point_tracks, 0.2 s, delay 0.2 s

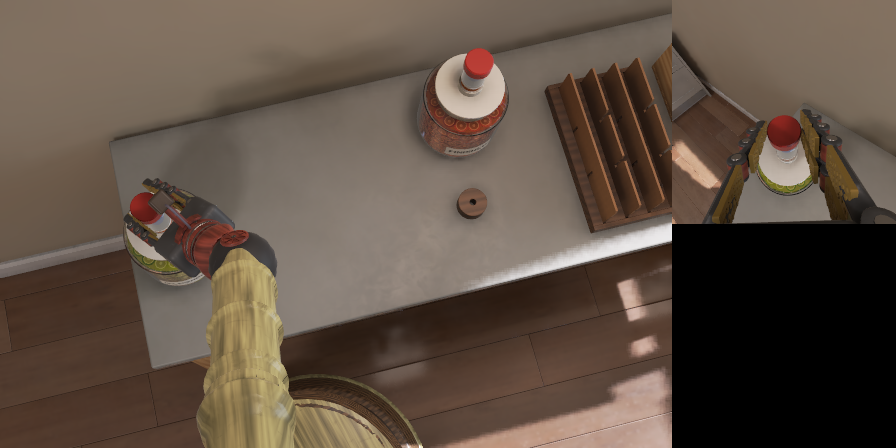R -274 -23 1227, -58 -26 77, 60 -78 19, 43. Camera 1486, 0 -24 -97
0: (183.6, 229.4, 1.135)
1: (132.6, 223.9, 1.221)
2: (160.6, 190.2, 1.233)

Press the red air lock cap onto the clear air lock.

0: (187.3, 230.3, 1.145)
1: (137.9, 221.8, 1.231)
2: (161.6, 193.1, 1.241)
